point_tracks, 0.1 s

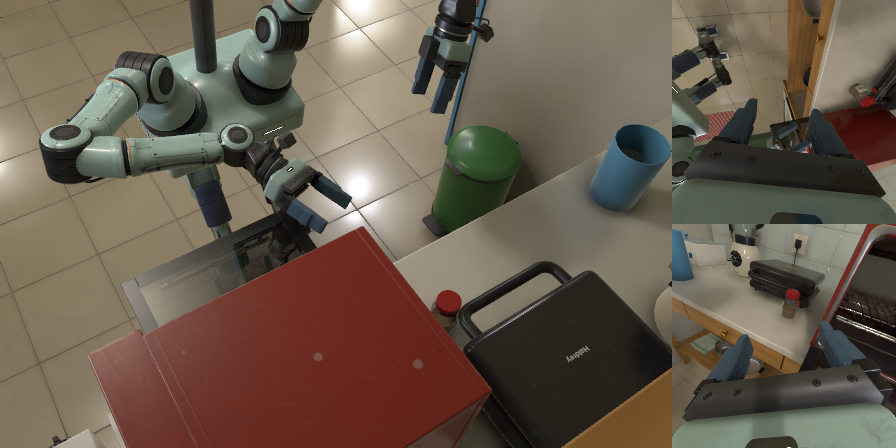R -7 -22 1191, 81 57 -13, -44 45 -78, 94. L 179 -244 1234, -23 81 54, 34 59 -73, 72. Camera 1072, 3 -58 -81
0: (279.2, 174.7, 1.206)
1: (344.1, 198.1, 1.235)
2: (316.9, 224.7, 1.146)
10: (448.7, 36.0, 1.168)
11: (439.3, 107.2, 1.200)
12: (417.8, 85.8, 1.267)

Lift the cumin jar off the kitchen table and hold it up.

0: (312.0, 191.4, 1.200)
1: (377.3, 215.5, 1.220)
2: (345.6, 247.7, 1.144)
10: (447.0, 38.1, 1.170)
11: (430.8, 107.8, 1.203)
12: (430.3, 89.0, 1.276)
